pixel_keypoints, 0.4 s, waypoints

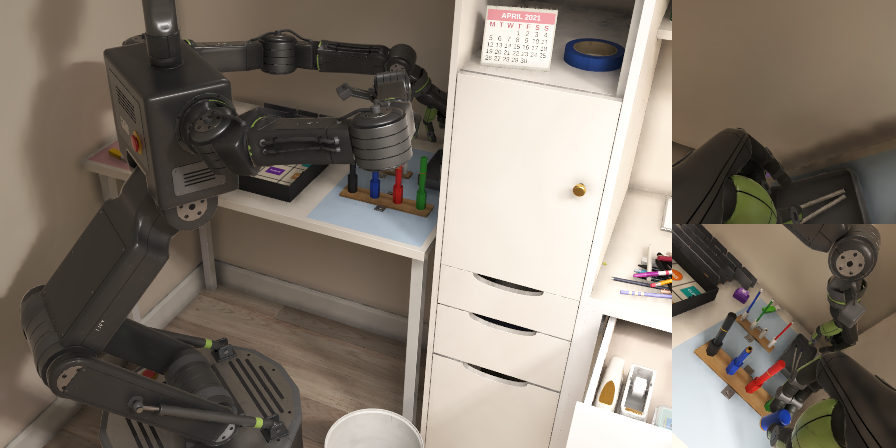R 122 -155 1708, 0 84 55, 27 -52 81, 7, tips 15 35 124, 23 57 124, 6 57 125, -10 43 56, -22 42 51. L 257 -212 1924, 2 77 64, -100 -4 8, 8, tips 15 -30 125, 16 -64 126, 7 -43 71, -10 -41 64, -21 -39 58. Base. Camera 1006, 0 -84 -55

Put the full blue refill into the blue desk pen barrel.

R557317500553396502556389498t501510497i499495498m500495498r500500500l500500500 L575270506566337500578336504t500500500i500500500m500500502r500500502l500500502 B500500500
